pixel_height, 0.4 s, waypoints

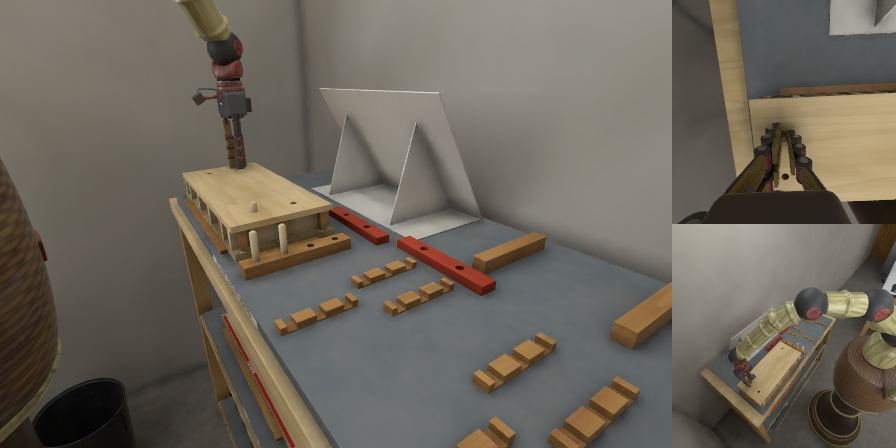R -271 215 978, -1 100 -1, 51 0 -86, 8. Base. Camera 321, -1 38 92, 100 3 0

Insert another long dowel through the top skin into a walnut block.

R238161106500500500519 B499499500
